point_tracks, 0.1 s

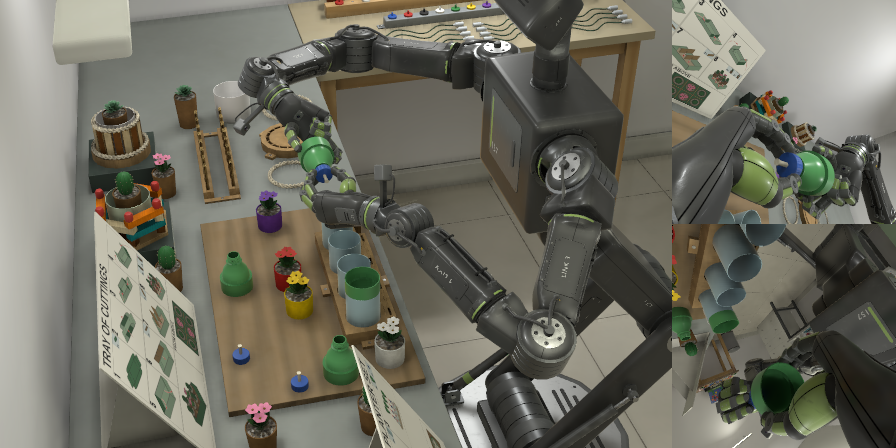R -41 -132 1862, 20 58 -79, 82 35 46, 56, tips 16 11 125, 24 81 126, 7 82 125, -10 43 56, -22 42 51. L -21 -88 1792, -21 -56 80, 95 -30 4, 23, tips 15 -26 124, 23 -64 125, 6 -65 125, -10 -43 56, -22 -42 51. Base. Camera 1301, -4 -81 -59
0: (302.4, 121.8, 1.957)
1: (296.6, 145.5, 1.845)
2: (329.9, 160.9, 1.880)
3: (0.016, 0.011, 0.125)
4: (0.024, 0.081, 0.126)
5: (0.007, 0.082, 0.125)
6: (-0.010, 0.043, 0.056)
7: (-0.022, 0.042, 0.051)
10: (337.1, 211.4, 1.696)
11: (334.6, 171.2, 1.792)
12: (311.9, 178.3, 1.791)
13: (0.015, -0.026, 0.124)
14: (0.023, -0.064, 0.125)
15: (0.006, -0.065, 0.125)
16: (-0.010, -0.043, 0.056)
17: (-0.022, -0.042, 0.051)
base: (0.000, 0.000, 0.000)

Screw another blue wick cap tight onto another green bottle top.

0: (302.3, 121.7, 1.957)
1: (299.6, 146.8, 1.848)
2: (326.5, 159.4, 1.876)
3: (0.016, 0.026, 0.122)
4: (0.023, 0.073, 0.125)
5: (0.006, 0.074, 0.123)
6: (-0.010, 0.044, 0.055)
7: (-0.021, 0.041, 0.052)
10: (336.3, 211.6, 1.696)
11: (329.7, 172.6, 1.792)
12: (315.0, 177.2, 1.791)
13: (0.016, -0.049, 0.117)
14: (0.022, -0.051, 0.120)
15: (0.006, -0.055, 0.121)
16: (-0.011, -0.042, 0.056)
